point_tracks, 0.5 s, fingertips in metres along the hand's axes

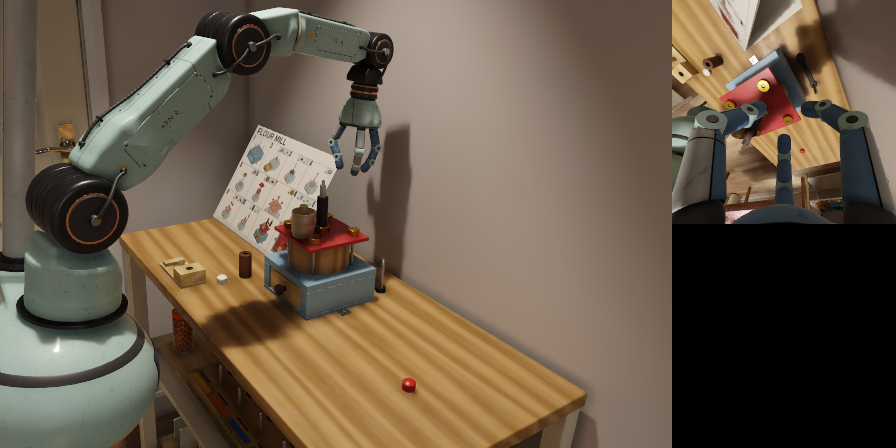R 39 -129 1337, -14 95 28, 90 24 -37, 46, tips 0 -31 147, 27 15 146, -27 16 147. Base. Camera 641, 5 -93 -36
0: (360.3, 111.0, 1.303)
1: (339.0, 162.0, 1.349)
2: (365.8, 168.1, 1.325)
3 thumb: (0.000, -0.031, 0.147)
4 index: (0.027, 0.015, 0.146)
5 middle: (-0.027, 0.016, 0.147)
base: (0.000, 0.000, 0.000)

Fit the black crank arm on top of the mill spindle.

0: (367.6, 166.4, 1.380)
1: (346.6, 212.8, 1.425)
2: (372.0, 219.7, 1.400)
4 index: (0.027, 0.016, 0.146)
